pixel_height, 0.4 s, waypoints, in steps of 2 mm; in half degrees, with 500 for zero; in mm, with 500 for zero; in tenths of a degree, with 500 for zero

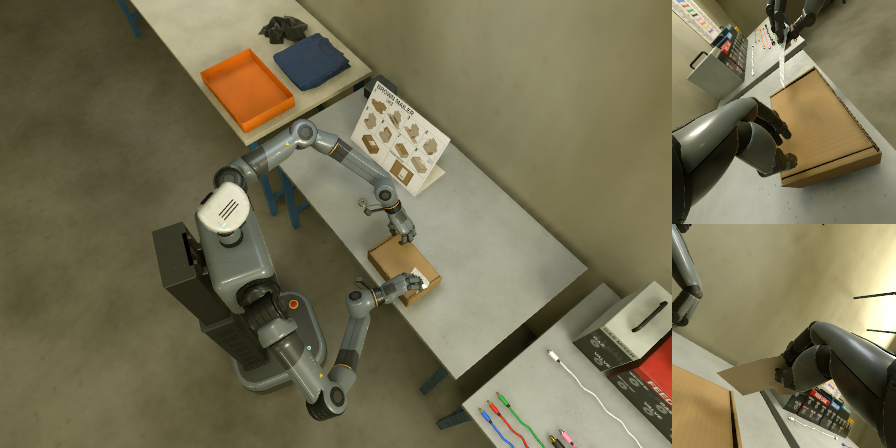R 228 1443 537, 78 58 22, 54 -82 21, 0, tips 17 40 122, 24 51 124, 6 54 124, -13 49 121. L 188 1507 743, -1 100 0, -69 -1 72, 24, tips 17 -27 124, 25 -67 125, 6 -67 125, -14 -67 121. Base. Camera 2438, -3 88 47, 100 3 0

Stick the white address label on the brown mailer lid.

R408260497499524492500t502515494i499490496m500496498r500500500 L397236465500500500499t500500500i500500500m500499501r500500500 B500500500
